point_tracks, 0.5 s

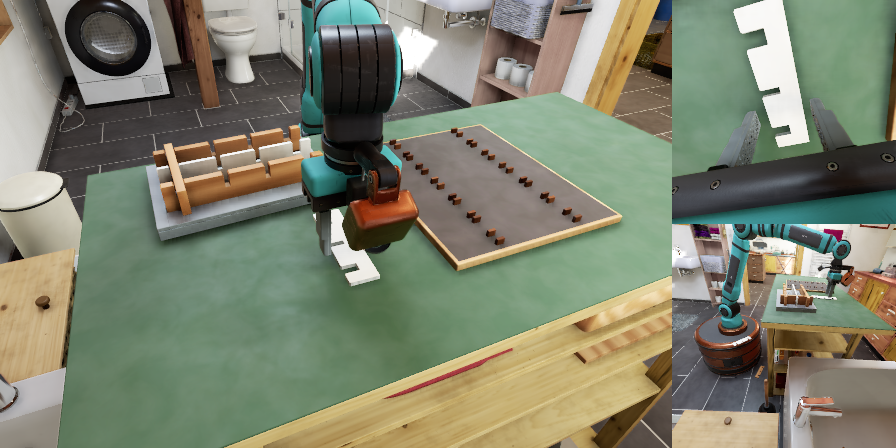R 18 20 566, 0 78 62, 94 -21 27, 56. Base. Camera 1253, 0 -79 -62
0: (350.5, 159.1, 0.492)
1: (321.3, 244.1, 0.556)
2: (374.4, 231.5, 0.576)
base: (0.000, 0.000, 0.000)

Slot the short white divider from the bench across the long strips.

0: (350.5, 167.2, 0.498)
1: (321.7, 250.6, 0.562)
2: (374.3, 238.0, 0.583)
